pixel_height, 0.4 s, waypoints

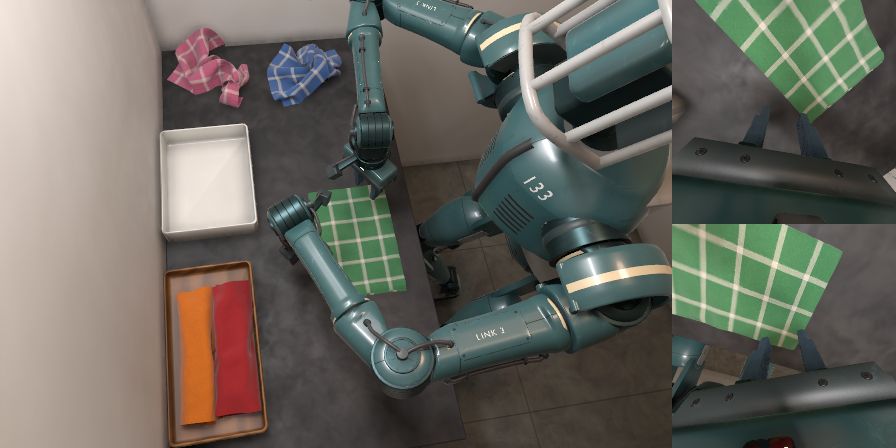R 127 988 544, 6 100 0, -67 4 74, 37. L 10 992 378, 19 98 2, 69 -12 -71, 38. Camera 1063, 5 91 42, 100 -6 0

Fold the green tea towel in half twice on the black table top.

R376197065500522506500 L314250061503523505500
